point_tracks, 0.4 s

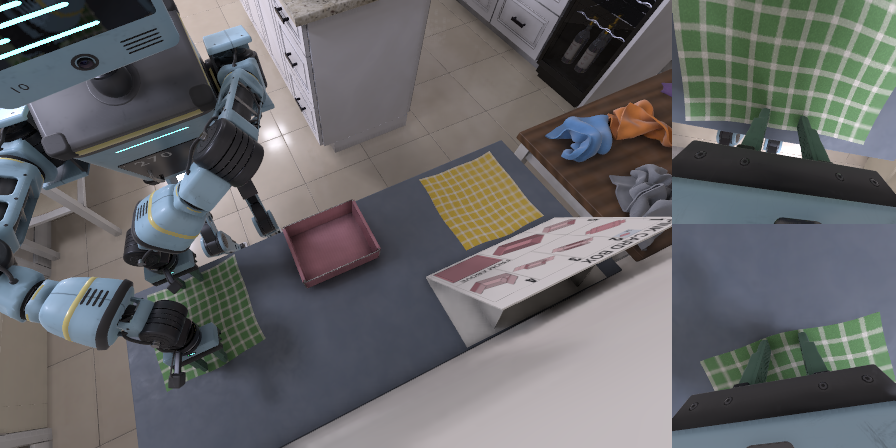R -299 335 752, 18 67 72, -91 39 -14, 40. L -402 157 851, 10 52 85, -91 38 -13, 40. Base. Camera 819, -6 -45 -89
0: (187.0, 340.5, 0.666)
1: (224.3, 354.8, 0.756)
2: (200.7, 365.7, 0.748)
10: (165.2, 261.7, 0.749)
11: (179.3, 284.0, 0.848)
12: (200.4, 275.2, 0.855)
base: (0.000, 0.000, 0.000)

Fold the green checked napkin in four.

0: (186.9, 340.3, 0.667)
1: (222.2, 355.5, 0.757)
2: (202.6, 364.5, 0.750)
10: (165.6, 261.8, 0.750)
11: (181.3, 283.4, 0.849)
12: (198.9, 276.1, 0.855)
